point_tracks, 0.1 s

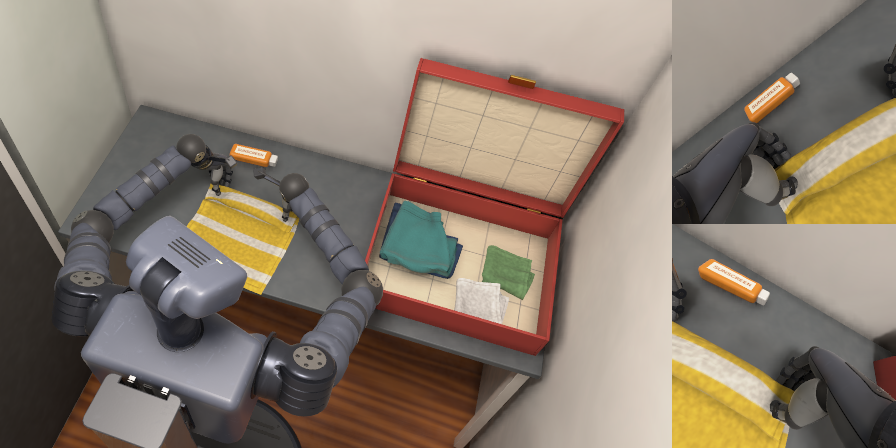R -131 -31 1763, -27 66 70, 36 -61 71, 24, tips 15 26 124, 21 64 125, 4 66 126, -13 68 122, -28 69 109. L -325 -105 1797, -4 75 66, -34 61 -72, 25, tips 14 -26 124, 21 -66 126, 4 -66 125, -13 -68 121, -28 -70 110. Base. Camera 1484, 7 -55 -83
0: (297.9, 181.7, 1.679)
1: (284.8, 216.7, 1.748)
2: (291.2, 207.4, 1.779)
3: (0.015, 0.026, 0.124)
4: (0.021, 0.064, 0.125)
5: (0.004, 0.066, 0.126)
6: (-0.013, 0.068, 0.122)
7: (-0.028, 0.069, 0.109)
10: (217.5, 151.4, 1.718)
11: (217.0, 190.8, 1.781)
12: (224.5, 181.8, 1.813)
13: (0.014, -0.026, 0.124)
14: (0.021, -0.066, 0.126)
15: (0.004, -0.066, 0.125)
16: (-0.013, -0.068, 0.121)
17: (-0.028, -0.070, 0.110)
base: (0.000, 0.000, 0.000)

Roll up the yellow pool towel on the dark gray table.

0: (297.8, 182.0, 1.682)
1: (284.8, 216.8, 1.750)
2: (290.3, 209.2, 1.777)
3: (0.015, 0.030, 0.124)
4: (0.021, 0.062, 0.125)
5: (0.004, 0.062, 0.126)
6: (-0.013, 0.063, 0.122)
7: (-0.028, 0.065, 0.109)
10: (217.8, 152.2, 1.721)
11: (217.5, 191.3, 1.784)
12: (223.7, 184.0, 1.812)
13: (0.015, -0.030, 0.124)
14: (0.021, -0.062, 0.126)
15: (0.004, -0.063, 0.125)
16: (-0.013, -0.064, 0.121)
17: (-0.028, -0.066, 0.110)
